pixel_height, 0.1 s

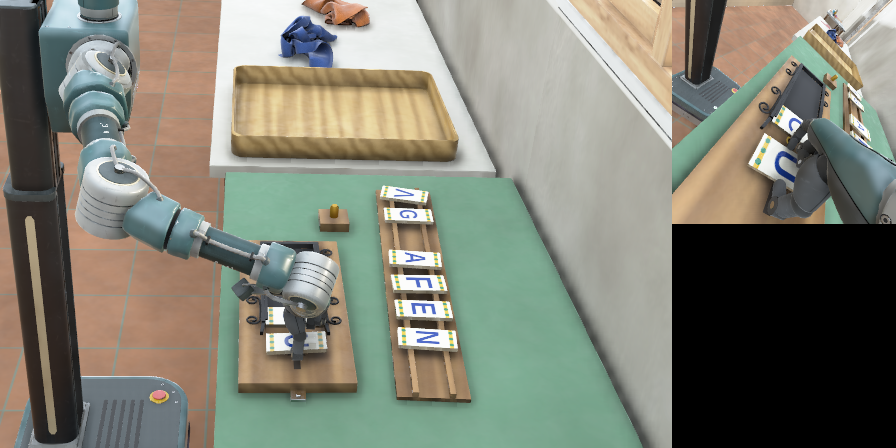R -5 1004 1297, 1 100 -1, -7 2 100, 28, tips 15 18 107, 16 77 108, 6 45 62, -11 43 56, -22 41 51. Base. Camera 1029, 3 51 86, 100 -6 0

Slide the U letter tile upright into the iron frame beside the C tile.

R294345022500500500485t500508498i501491497m500500500r500500500l500500501 B500500500
